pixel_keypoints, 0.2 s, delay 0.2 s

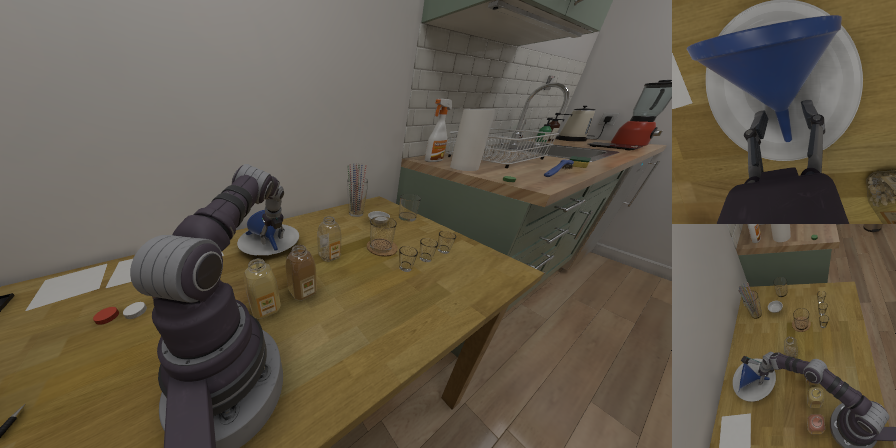R -206 42 723, -22 67 71, 81 -28 52, 45. Camera 1155, 0 -88 -47

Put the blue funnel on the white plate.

R437471479419520466451505496
